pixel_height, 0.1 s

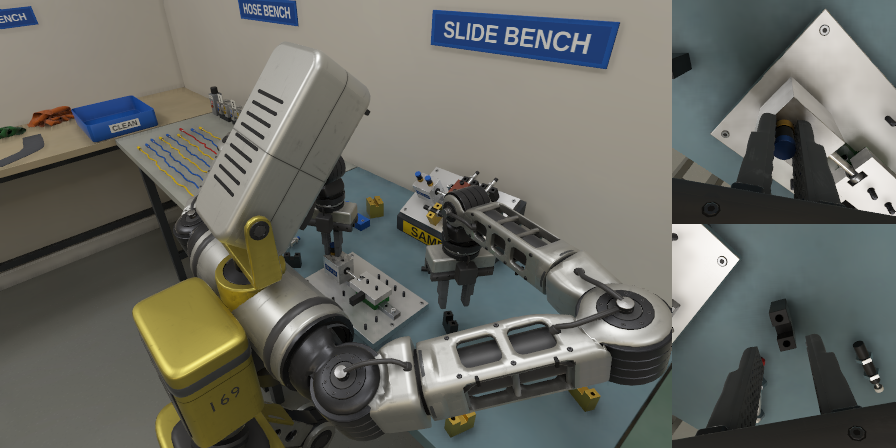R 190 572 578, 0 100 0, 100 0 10, 34. L -42 576 761, 0 100 0, 93 0 -35, 14. Base. Camera 659, -3 55 83, 100 6 0

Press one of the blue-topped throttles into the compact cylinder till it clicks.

R453299087500500500500 L332249081500500500511 B500500500
